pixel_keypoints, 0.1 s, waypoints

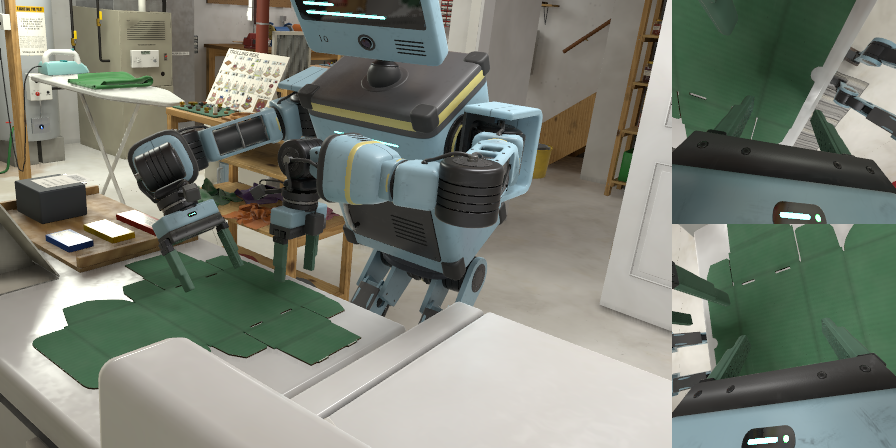R -218 86 1130, 45 89 -1, -65 32 -69, 100. L -76 83 1183, -9 96 27, 55 -18 82, 80. Base. Camera 517, 7 -94 -33

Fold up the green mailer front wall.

R348506509402579508349616509 L462495506473577506441597507 B500500500
